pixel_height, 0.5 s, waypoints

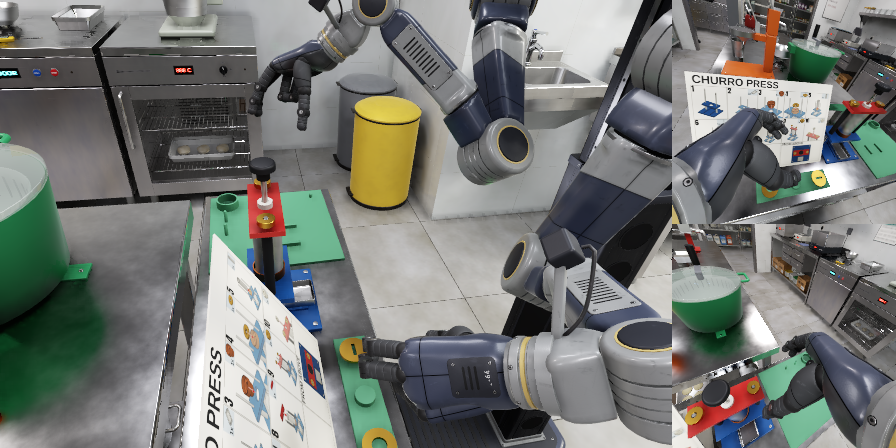R -89 290 716, -27 88 -40, -81 1 58, 90, tips 15 -6 124, 24 99 125, 6 99 125, -10 40 66, -22 39 59. L 91 392 315, -20 67 72, 96 0 27, 59, tips 15 -9 124, 23 -84 125, 6 -84 125, -10 -41 66, -21 -39 60. Base. Camera 643, 2 59 81, 100 -4 0

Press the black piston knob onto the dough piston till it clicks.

R282085381499499503500t500500500i500500500m500500500r500500500l501500499 L402343251500500499499t500501500i501501500m500499500r500500500l500500500 B500500500
